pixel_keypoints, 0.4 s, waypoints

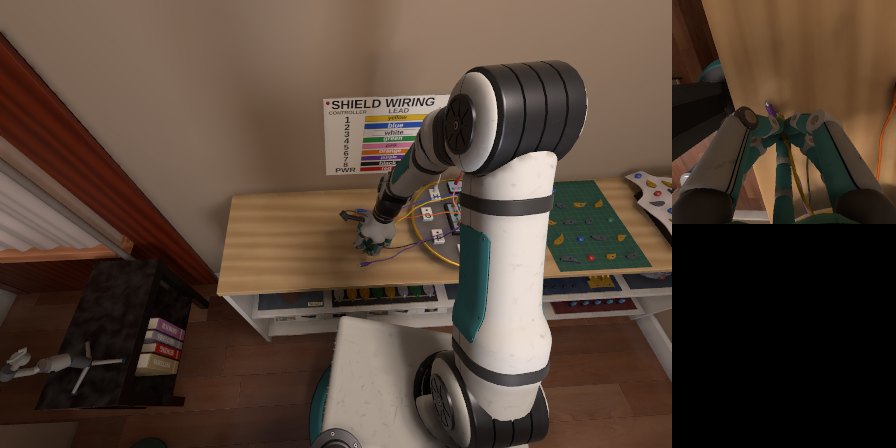R 97 69 894, -18 61 77, 86 -29 43, 6, tips 0 -12 142, 9 -3 142, 6 8 142, -7 9 143, -11 -4 143. Base. Camera 864, 0 -53 -85

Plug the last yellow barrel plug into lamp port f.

R542496501529534503533531499t500509494i484504488m490488490r510488490l517506488 B500500500
